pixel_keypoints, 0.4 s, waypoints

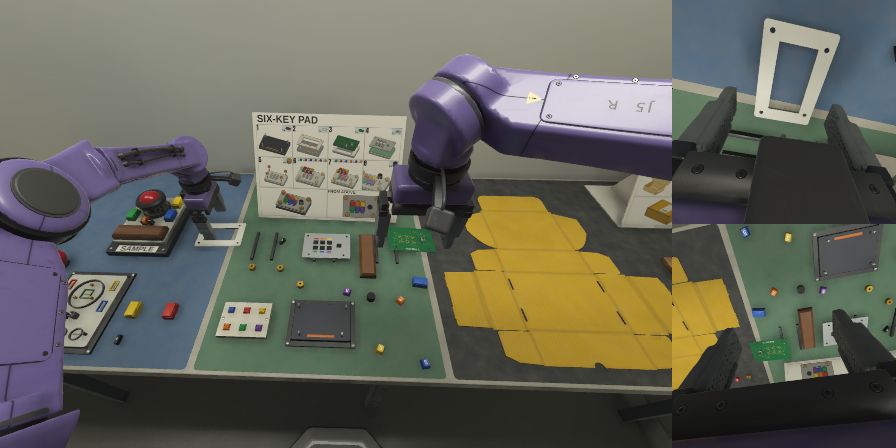R 122 20 441, 0 66 75, -100 -2 1, 94. L -330 -8 766, 0 67 75, -2 -75 67, 94. Base. Camera 637, 0 -66 -75

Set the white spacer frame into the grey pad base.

R595428500 L369467567389489557378534564 B500500500
